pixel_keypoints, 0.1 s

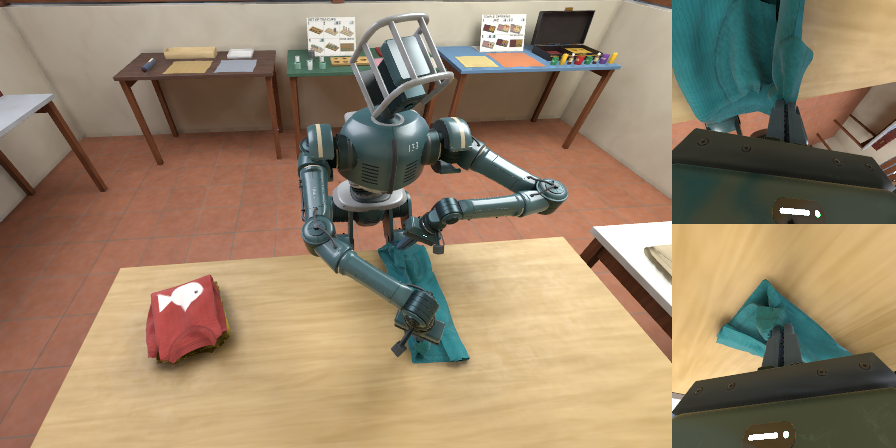R 221 300 830, 19 57 80, -86 -29 41, 3. L 216 72 1016, -48 52 70, -87 -34 -35, 3. Base. Camera 842, 1 -72 -70

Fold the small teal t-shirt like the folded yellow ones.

R584646504585668505581663503 L593508507566532509569535505
